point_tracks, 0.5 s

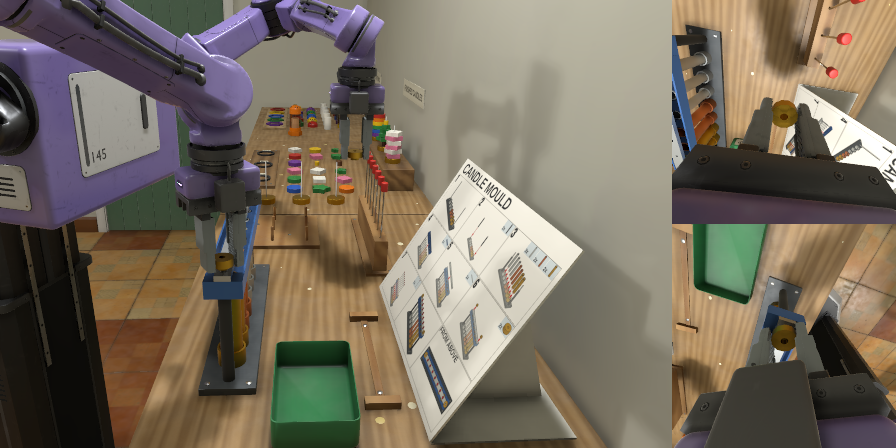R -149 44 709, -3 93 35, -83 17 -53, 28. L 36 -135 1013, -2 93 36, 100 -1 7, 29. Base. Camera 498, 2 -93 -35
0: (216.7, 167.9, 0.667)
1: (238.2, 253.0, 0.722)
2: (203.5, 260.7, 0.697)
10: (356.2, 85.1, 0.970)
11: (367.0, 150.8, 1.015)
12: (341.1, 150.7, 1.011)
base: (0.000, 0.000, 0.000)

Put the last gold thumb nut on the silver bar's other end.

0: (216.8, 168.0, 0.667)
1: (234.6, 253.9, 0.719)
2: (207.5, 259.9, 0.700)
10: (352.9, 89.1, 0.966)
11: (360.7, 155.0, 1.009)
12: (340.5, 154.9, 1.007)
